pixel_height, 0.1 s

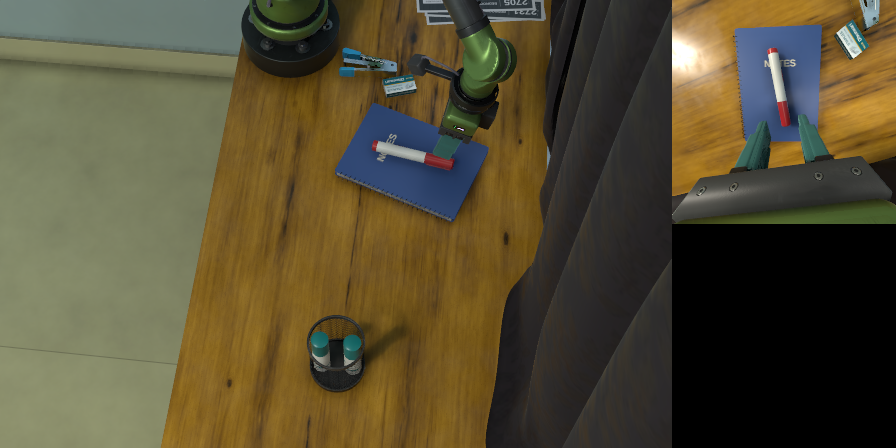R 140 1394 903, -19 98 5, 29 0 96, 40. Camera 1487, -2 88 48, 100 2 0

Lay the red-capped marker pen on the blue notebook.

R448127122500500500500
